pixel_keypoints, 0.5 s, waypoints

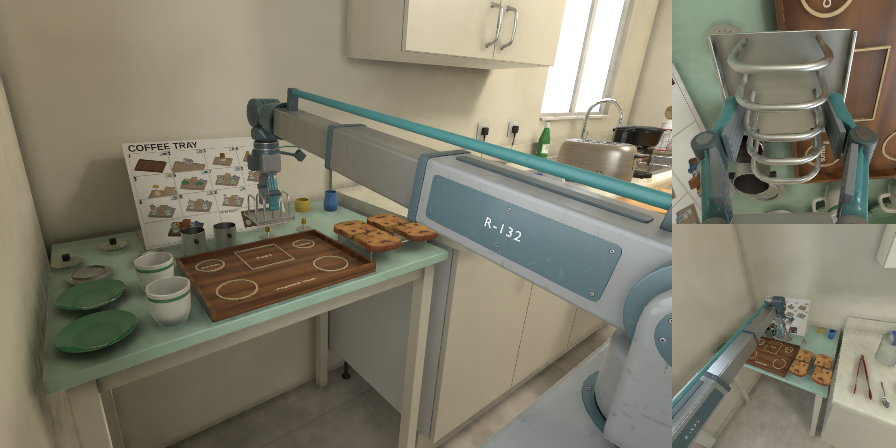R -178 -56 990, -2 95 32, 51 29 -81, 60. Base. Camera 398, 1 -95 -33

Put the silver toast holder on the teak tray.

R425418446423484445433494453 B500501500
